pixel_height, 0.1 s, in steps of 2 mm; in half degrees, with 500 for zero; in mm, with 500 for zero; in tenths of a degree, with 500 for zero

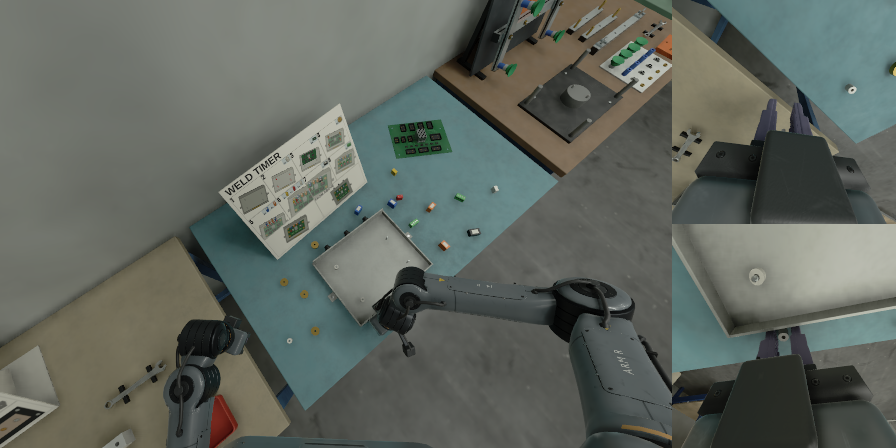R 137 848 30, 0 100 0, 79 0 61, 21. L -258 779 -18, 0 100 0, 95 0 -32, 22. Base. Camera 1715, 0 93 36, 100 0 0

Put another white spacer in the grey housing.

R381317433500500500487 L238335468 B500500500
